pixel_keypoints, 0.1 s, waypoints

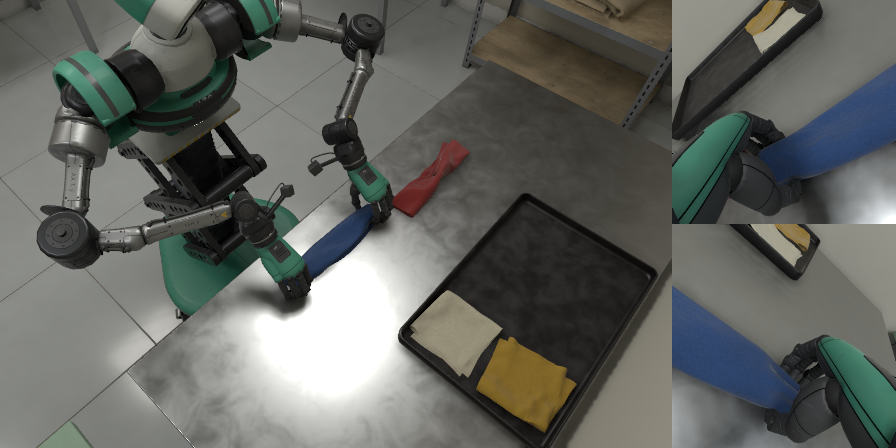R -97 125 1165, 0 58 82, 74 55 -39, 43, tips 15 19 124, 21 77 126, 4 77 125, -12 72 122, -28 74 109. L 74 -27 1271, 0 58 81, -73 -56 40, 37, tips 16 -25 123, 21 -74 125, 4 -79 125, -12 -76 122, -28 -78 110. Base. Camera 1042, 0 -57 -82

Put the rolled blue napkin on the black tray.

R452540501448571500465592502t500501500i500498500m500500500r500501500l500501500 L531436500521475499536491502t499496500i500504500m500505500r500507500l500506500 B500500500
